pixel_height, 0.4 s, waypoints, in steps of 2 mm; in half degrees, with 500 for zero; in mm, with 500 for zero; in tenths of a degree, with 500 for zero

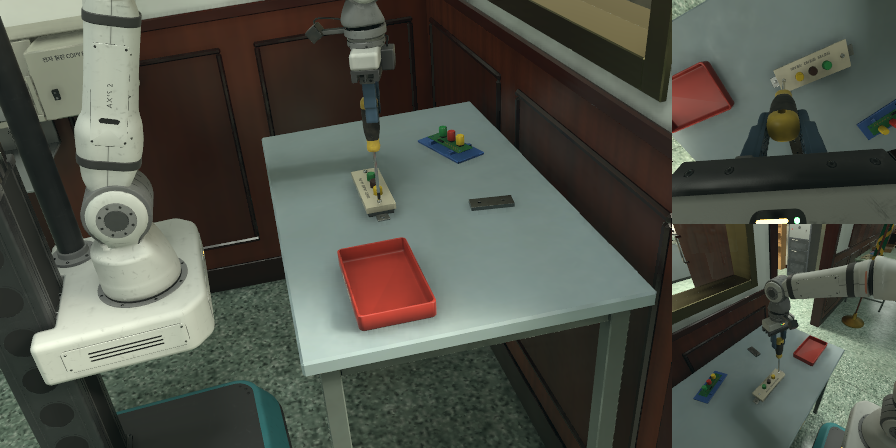R 13 446 1113, 0 100 0, 15 0 99, 31. Base. Camera 1414, -6 51 86, 99 12 0

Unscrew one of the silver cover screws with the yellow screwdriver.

R371111484500608499491
